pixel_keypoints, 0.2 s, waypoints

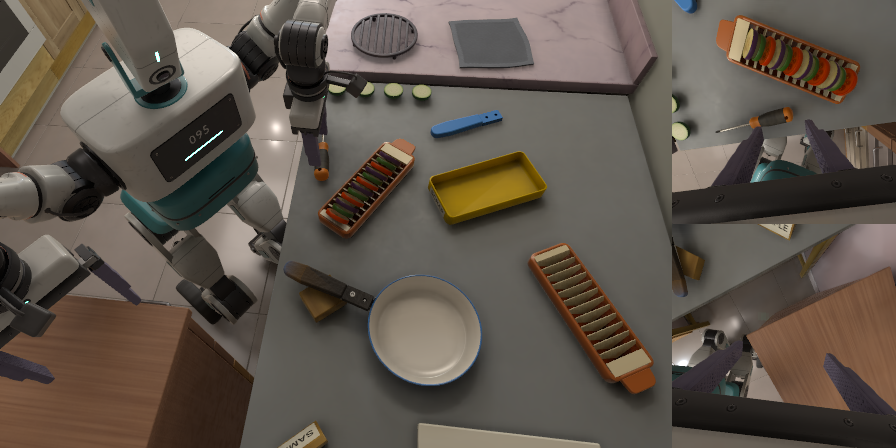R -334 147 585, 5 50 86, -66 67 -35, 128. L -36 -161 882, 5 41 91, -16 90 -40, 66. Base. Camera 798, -4 -50 -86

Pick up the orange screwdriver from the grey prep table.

R195615500298602500204725500 L477310544481388544483343536 B500500500
